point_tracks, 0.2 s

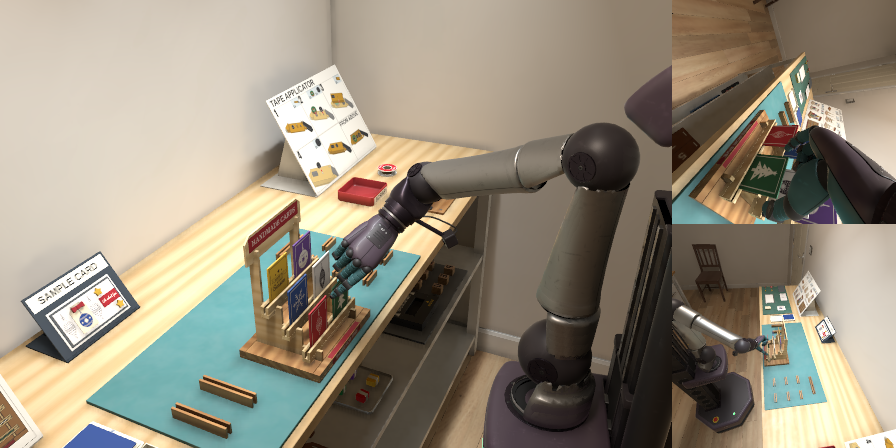R 20 107 1217, -51 60 62, -44 43 -79, 52, tips 15 1 124, 15 93 125, 6 43 74, -10 41 66, -21 39 60. Base. Camera 796, -2 -88 -47
0: (381.2, 242.9, 1.143)
1: (353.6, 270.3, 1.245)
2: (337.2, 289.5, 1.189)
3: (0.015, 0.001, 0.124)
4: (0.015, 0.093, 0.125)
5: (0.006, 0.043, 0.074)
6: (-0.010, 0.041, 0.066)
7: (-0.021, 0.039, 0.060)
base: (0.000, 0.000, 0.000)

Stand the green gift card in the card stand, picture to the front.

0: (387.5, 220.9, 1.120)
1: (360.9, 252.1, 1.222)
2: (344.4, 271.0, 1.165)
7: (-0.021, 0.039, 0.059)
